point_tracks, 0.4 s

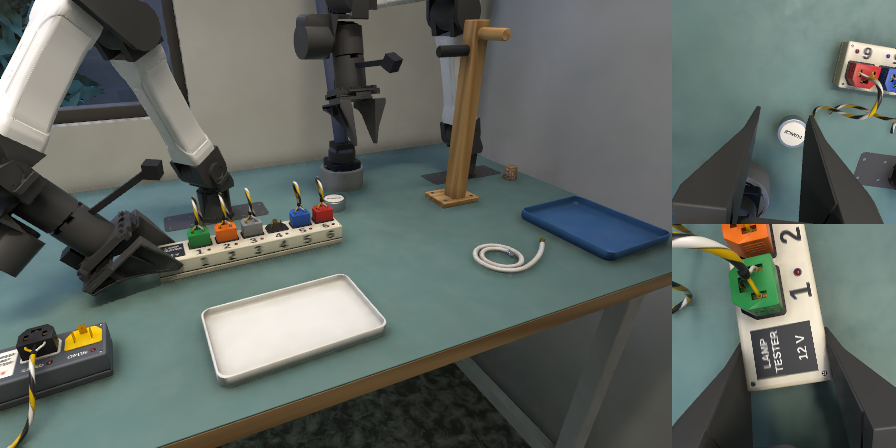R -252 46 639, 57 59 57, 40 41 -82, 60. L 52 -154 743, 10 97 24, -93 17 -32, 37. Camera 1156, -1 -89 -45
0: (102.9, 204.7, 0.570)
1: (170.0, 241.0, 0.672)
2: (174.3, 265.2, 0.606)
10: (358.3, 66.5, 0.715)
11: (349.5, 138.8, 0.734)
12: (378.1, 135.4, 0.752)

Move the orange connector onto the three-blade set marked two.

0: (51.2, 214.7, 0.543)
1: (127.0, 250.2, 0.650)
2: (129.2, 279.7, 0.576)
